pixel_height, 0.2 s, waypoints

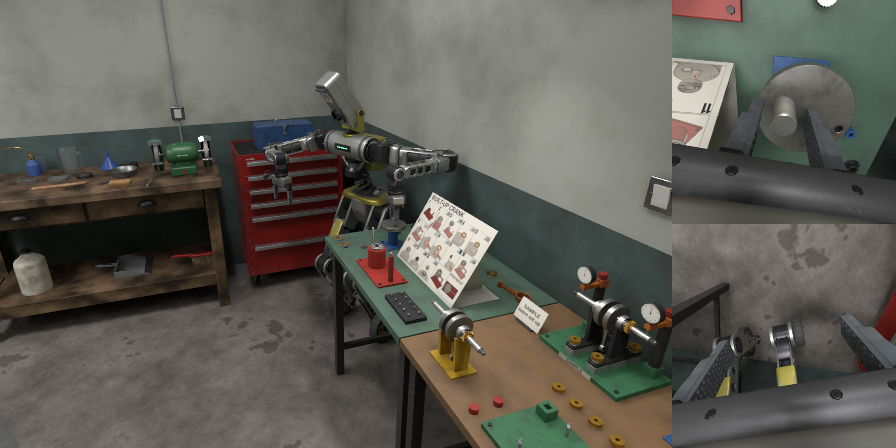R -283 751 2140, 0 100 0, -66 0 75, 110. L 233 721 1752, 0 100 0, -17 0 99, 42. Base. Camera 850, -1 39 92, 100 2 0

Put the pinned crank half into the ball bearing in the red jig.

R282198099 L393222117500500500500 B500500500
